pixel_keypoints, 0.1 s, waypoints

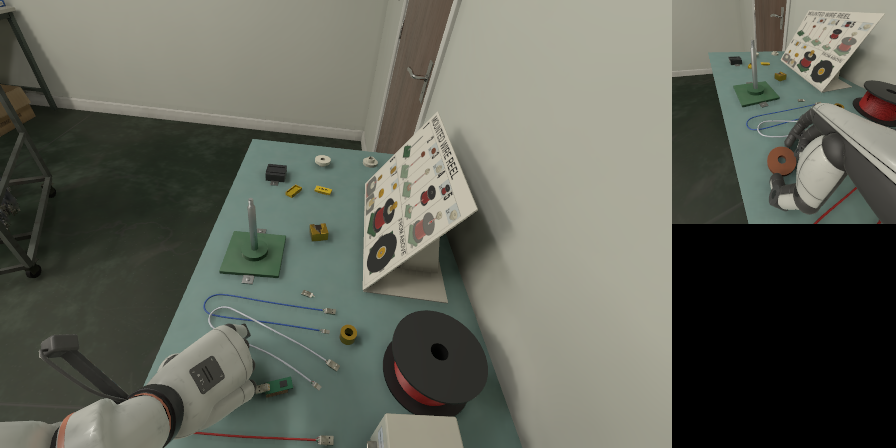R -229 236 543, -42 41 81, 72 -39 57, 36, tips 22 27 164, 21 106 165, 9 62 105, -14 57 93, -30 56 84. Base. Camera 574, 11 -74 -66

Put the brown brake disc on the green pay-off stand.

R371697512351719513379691507t500500500i501500500m500500500r500500500l500500500
